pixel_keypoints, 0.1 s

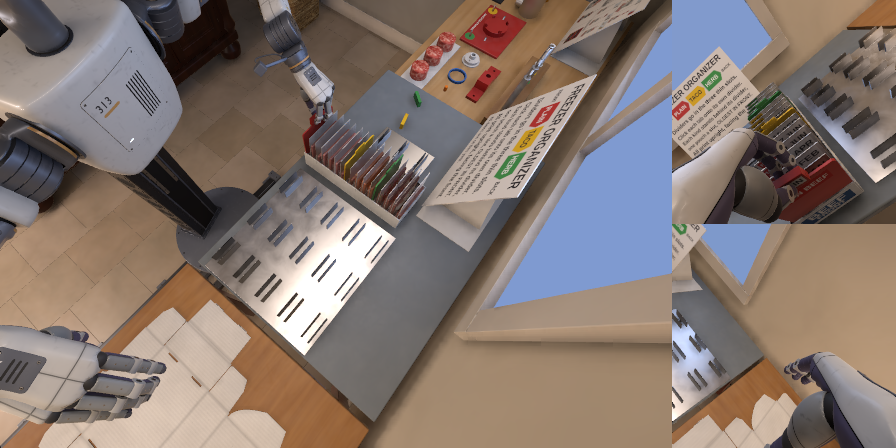R -288 172 404, -1 35 94, 93 35 -12, 96, tips 15 -12 123, 21 106 124, 4 106 125, -13 107 122, -28 104 102. L -53 -311 887, 4 39 92, -74 -61 30, 5, tips 15 -36 123, 30 -56 124, 6 -56 124, -10 -43 56, -22 -42 51. Base. Camera 906, 1 -35 -94

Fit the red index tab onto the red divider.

R197703500245668500318721500 L476286497479335496483339499t506459476i491518491m498521488r500500500l500500500 B500500500
